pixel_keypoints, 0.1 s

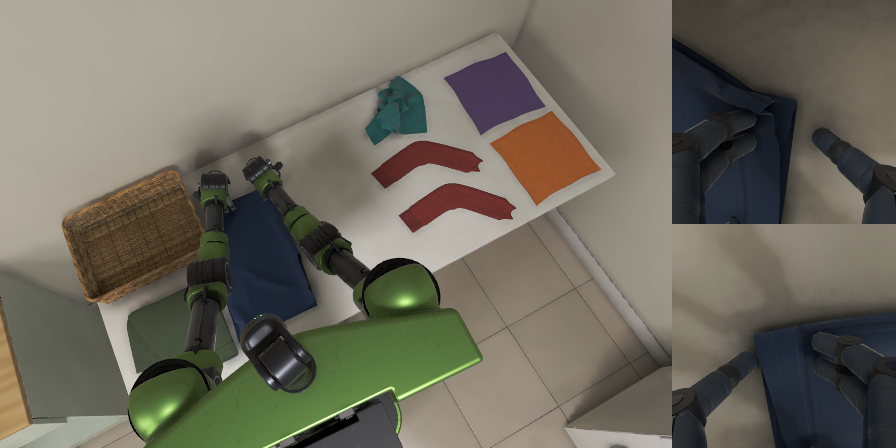R -253 -123 1695, 6 42 90, 41 82 -41, 46, tips 0 -32 146, 12 31 147, -12 31 147. L -384 -82 1685, 7 42 91, -41 -82 41, 46, tips 0 32 145, 12 -31 147, -12 -30 147. Base. Camera 1560, -3 -36 -93

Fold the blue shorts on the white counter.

R421420500425438499430455501t500500500i500500500m500500500 L378442499385457498390476500t500500500i500500500m500500500 B500500500
